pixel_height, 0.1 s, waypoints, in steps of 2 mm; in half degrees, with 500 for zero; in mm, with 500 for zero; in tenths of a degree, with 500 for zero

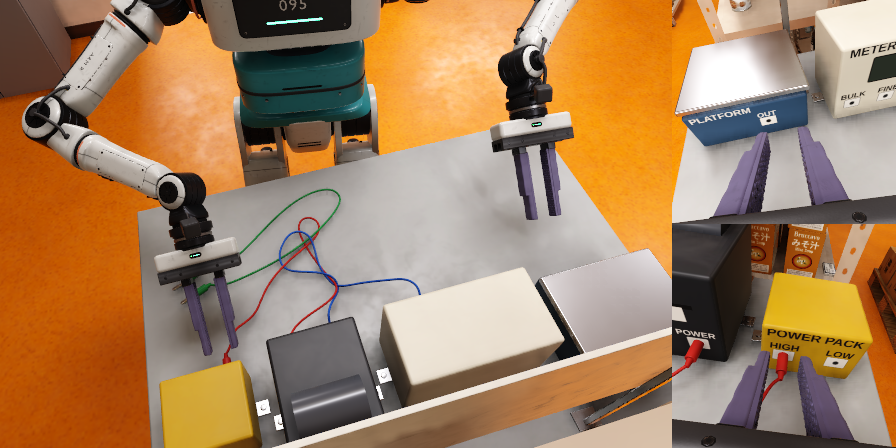R -217 776 290, 22 57 -79, -96 0 -27, 32. L 346 727 510, 15 60 -79, -98 0 -19, 32. Base. Camera 1650, -3 83 56, 100 3 0

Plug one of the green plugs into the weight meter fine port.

R200316460500500499500 L496217458500518501500 B500500500
